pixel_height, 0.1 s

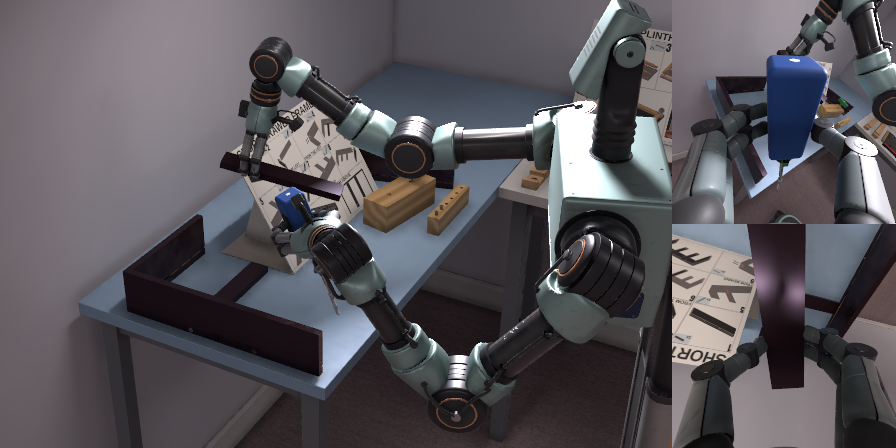R -163 975 1889, -18 98 6, -20 2 -98, 35, tips 0 -25 144, 12 27 146, -12 27 146. L -60 917 1551, -30 32 90, 85 -33 41, 35, tips 0 29 146, 12 -23 144, -12 -23 144. Base. Camera 1270, 0 51 86, 100 0 0

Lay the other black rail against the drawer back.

R253189253504471493485t500537481i500467486m500466486 L273221363501483490485t500460482i500532484m500533483 B500500500
